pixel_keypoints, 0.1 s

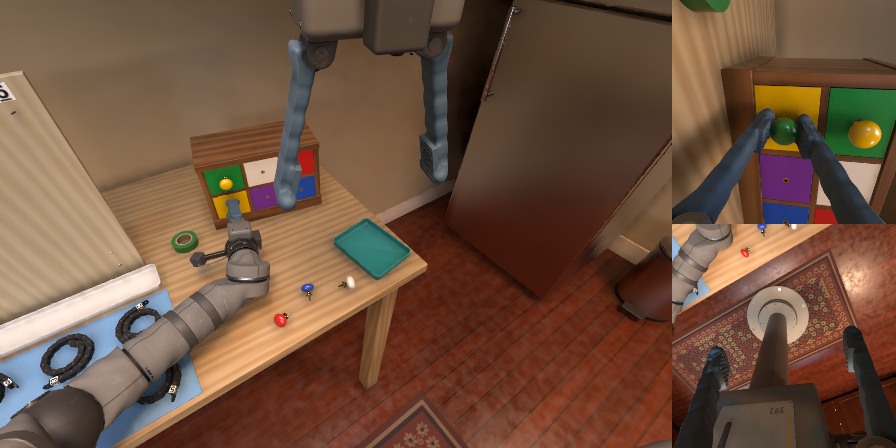R 24 -42 293, 0 71 70, 96 -19 19, 124. L -261 -34 836, -35 -56 75, 11 -82 -56, 22. Camera 1430, 0 -71 -70

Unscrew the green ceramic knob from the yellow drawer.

R536201499 L403519498396465493400491504
